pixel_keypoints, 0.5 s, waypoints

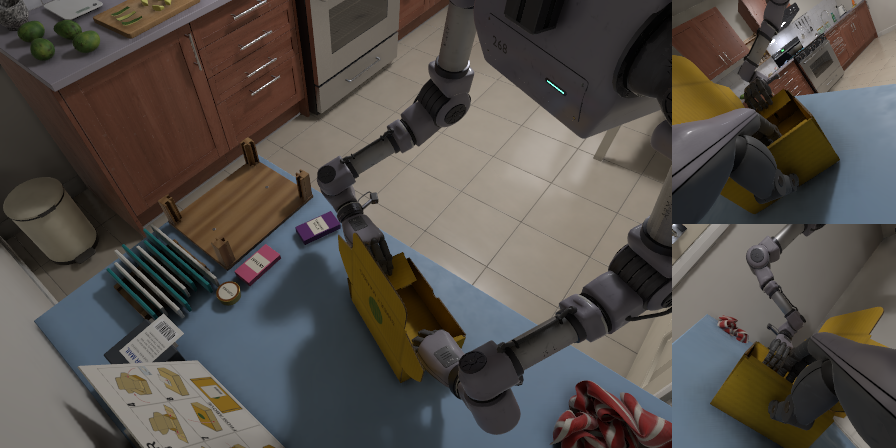R 107 105 1060, 31 93 19, 27 11 -96, 31, tips 15 24 124, 23 70 125, 5 70 125, -13 70 122, -33 71 109. L 207 275 956, -8 39 92, 44 84 -31, 24, tips 15 -27 124, 22 -66 125, 5 -66 125, -12 -65 122, -32 -64 110. Base. Camera 963, -6 -63 -78

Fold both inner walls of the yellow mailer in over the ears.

R530495503542563497548569511t500502501i500498500m500490497r500500500l500500500 L610674514601705507594689504t503468488i499517494m500509497r500506498l500501500
